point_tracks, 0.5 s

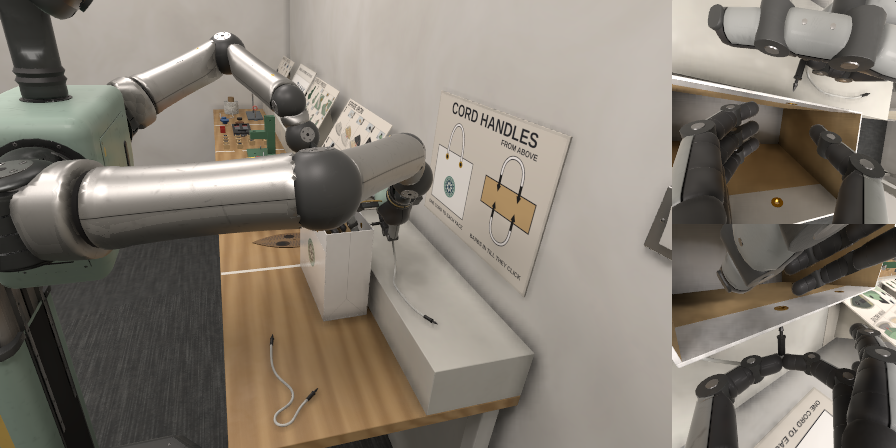R 111 -4 1012, -14 35 92, -23 -92 32, 0, tips 0 -10 130, 23 77 145, 0 5 132, -23 85 142. L 28 6 997, 44 86 25, 35 10 -93, 56, tips 0 38 145, 23 -36 147, 0 -36 147, -23 -36 147. Base. Camera 659, 4 -89 -45
0: (394.9, 201.0, 0.902)
1: (382.4, 225.0, 1.009)
2: (380.2, 217.3, 1.016)
3: (0.000, -0.010, 0.130)
4: (0.023, 0.077, 0.145)
5: (0.000, 0.005, 0.132)
6: (-0.023, 0.085, 0.142)
10: (324.1, 180.7, 0.967)
11: (352.9, 227.4, 0.961)
12: (340.8, 224.1, 1.033)
13: (0.000, 0.038, 0.145)
14: (0.023, -0.036, 0.147)
15: (0.000, -0.036, 0.147)
16: (-0.023, -0.036, 0.147)
base: (0.000, 0.000, 0.000)

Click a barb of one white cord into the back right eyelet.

0: (396.6, 201.4, 0.910)
1: (376.4, 226.1, 1.012)
2: (374.2, 218.2, 1.019)
3: (0.000, 0.001, 0.123)
4: (0.023, 0.077, 0.146)
5: (0.000, -0.010, 0.120)
6: (-0.023, 0.086, 0.142)
10: (328.3, 179.5, 0.968)
11: (360.4, 223.9, 0.965)
12: (343.3, 224.0, 1.031)
13: (0.000, 0.037, 0.145)
